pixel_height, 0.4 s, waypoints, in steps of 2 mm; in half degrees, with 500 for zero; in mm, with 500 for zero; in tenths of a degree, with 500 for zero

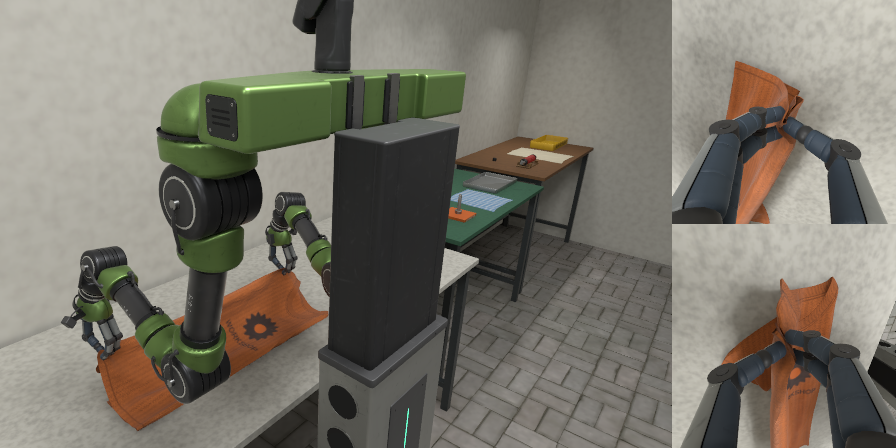R -146 727 1441, 16 98 -13, 81 -21 -54, 0, tips 0 -5 140, 12 9 145, -12 9 144. L -527 726 976, 16 98 -13, -91 20 36, 0, tips 0 7 141, 12 -7 143, -12 -6 143. Base. Camera 1670, 1 36 93, 100 -3 0

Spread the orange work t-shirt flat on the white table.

R276273457498504496500t500520487i500478489m500480490 L098355458499503497500t500477485i500517492m500517492 B500500500
